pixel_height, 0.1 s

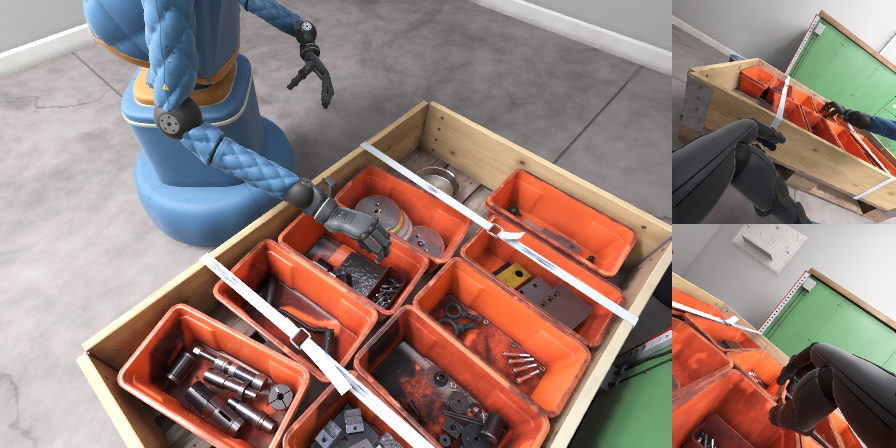R 98 753 488, 48 83 -28, 72 -55 -42, 28, tips 17 25 124, 26 69 124, 6 69 125, -15 70 121. L -86 706 1037, -43 44 -79, -90 -15 41, 96, tips 17 13 122, 29 -106 123, 6 -107 125, -18 -107 121. Camera 965, 0 80 60, 100 0 0

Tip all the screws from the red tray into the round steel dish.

R375252192500500500501t500500500i500500500m500500500r500500500 L307097239500500500500
